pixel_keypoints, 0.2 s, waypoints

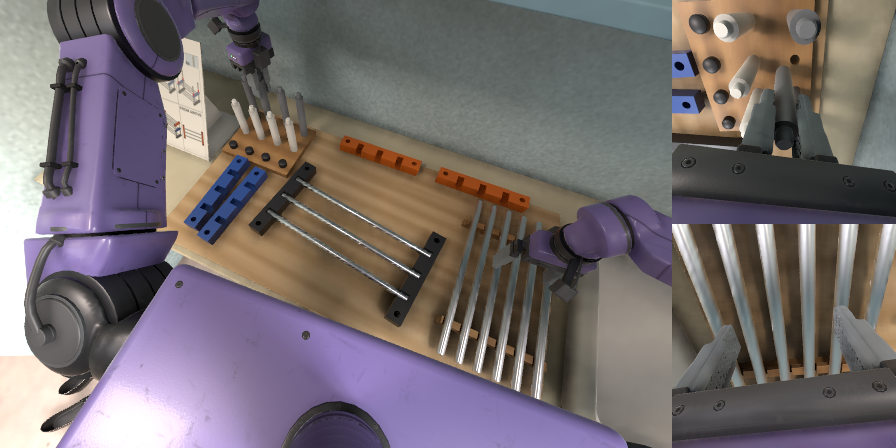R 402 96 567, 0 44 90, -94 -31 15, 94. L -198 -358 702, 0 44 90, 62 -71 34, 21. Base. Head 20 64. Camera 635, 0 -44 -90

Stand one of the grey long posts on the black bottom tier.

R728535499713578500658552500 L406248448423317451418323460 B500500500
